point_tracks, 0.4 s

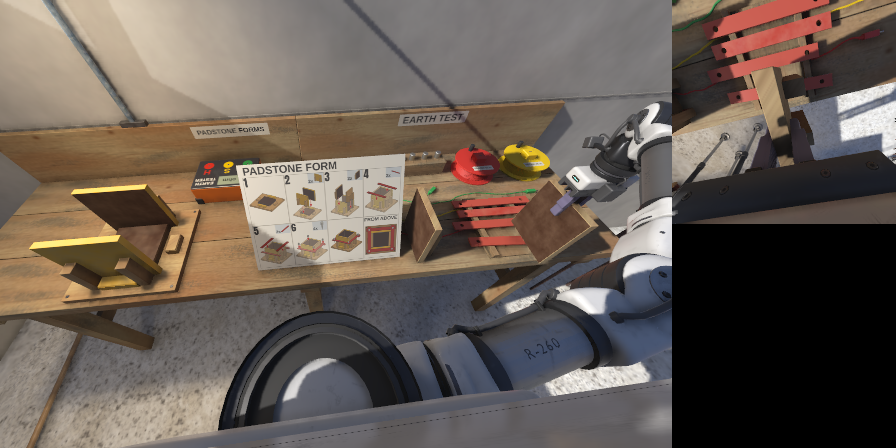R 554 -36 592, 0 59 81, 100 -7 5, 18. Base. Camera 648, 0 -60 -80
0: (606.1, 171.1, 0.495)
1: (554.3, 208.9, 0.591)
2: (569.0, 207.9, 0.593)
base: (0.000, 0.000, 0.000)

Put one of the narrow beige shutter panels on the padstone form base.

0: (606.9, 170.6, 0.493)
1: (558.3, 208.4, 0.590)
2: (566.1, 207.8, 0.591)
base: (-0.037, 0.076, 0.000)
